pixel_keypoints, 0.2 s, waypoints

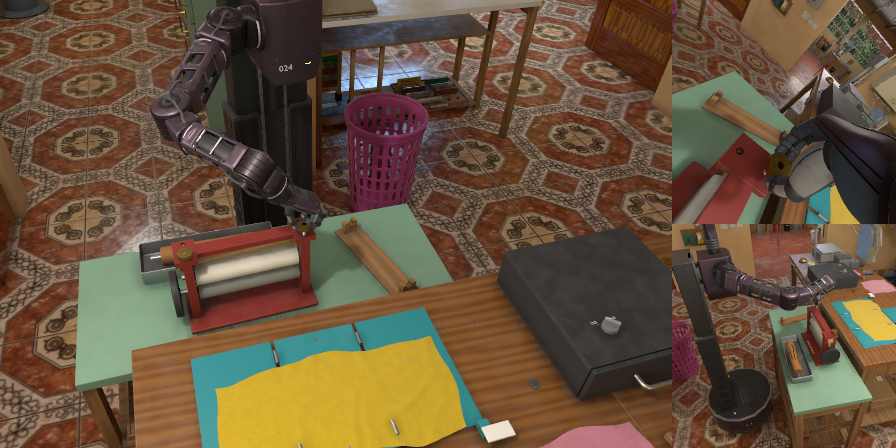R -70 1 1282, -2 75 66, 96 -18 23, 24, tips 13 21 104, 20 58 105, 5 57 105, -9 36 47, -18 35 43. Base. Camera 1080, 2 -75 -66

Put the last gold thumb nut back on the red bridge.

R466436502461503503474499501t502522493i499489497m499490496r500500500l501499501 B500500500
